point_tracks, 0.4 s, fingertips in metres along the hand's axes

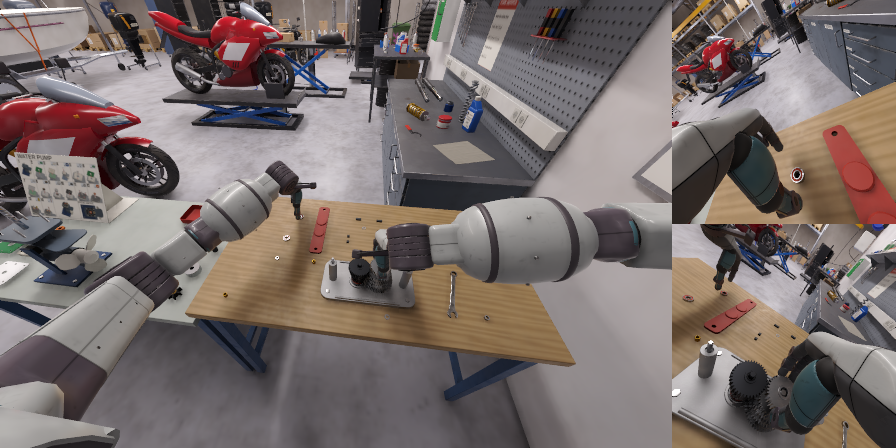R 134 121 670, 0 71 70, 12 -69 71, 52, tips 21 20 153, 34 93 154, 9 93 154. L -161 -70 949, 1 71 70, 10 70 -71, 51, tips 22 -8 153, 22 -104 154, 8 -54 93. Base. Camera 670, 0 -72 -70
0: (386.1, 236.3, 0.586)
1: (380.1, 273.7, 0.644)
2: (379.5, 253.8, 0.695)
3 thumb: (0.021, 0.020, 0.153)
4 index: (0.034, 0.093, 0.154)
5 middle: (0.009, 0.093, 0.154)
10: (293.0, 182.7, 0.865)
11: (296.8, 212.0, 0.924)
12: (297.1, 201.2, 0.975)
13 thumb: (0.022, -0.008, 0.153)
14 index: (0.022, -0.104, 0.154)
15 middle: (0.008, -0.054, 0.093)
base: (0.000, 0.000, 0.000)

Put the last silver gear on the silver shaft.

0: (385.5, 239.6, 0.595)
1: (379.5, 273.9, 0.658)
2: (379.1, 258.1, 0.699)
3 thumb: (0.023, 0.040, 0.150)
4 index: (0.033, 0.082, 0.153)
5 middle: (0.009, 0.085, 0.152)
10: (293.0, 182.7, 0.865)
11: (296.8, 210.2, 0.932)
12: (297.0, 202.8, 0.966)
13 thumb: (0.024, -0.023, 0.135)
14 index: (0.025, -0.088, 0.135)
